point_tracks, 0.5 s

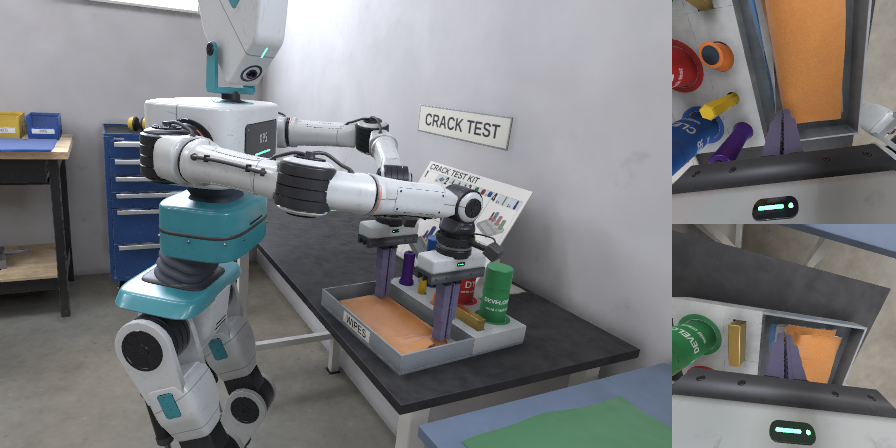R 203 211 969, -7 96 28, -87 7 -48, 3. L 105 153 1140, -8 96 28, -87 7 -48, 2. Base. Camera 489, 8 -96 -28
0: (448.8, 274.6, 0.936)
1: (444.7, 331.4, 0.975)
2: (435.7, 333.5, 0.964)
10: (386.7, 240.5, 1.107)
11: (377.1, 291.4, 1.135)
12: (385.3, 290.0, 1.145)
base: (0.000, 0.000, 0.000)

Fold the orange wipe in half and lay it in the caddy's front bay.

0: (450.2, 274.2, 0.938)
1: (449.7, 330.3, 0.980)
2: (433.1, 334.0, 0.960)
10: (387.8, 240.1, 1.108)
11: (375.0, 291.5, 1.132)
12: (389.5, 289.1, 1.151)
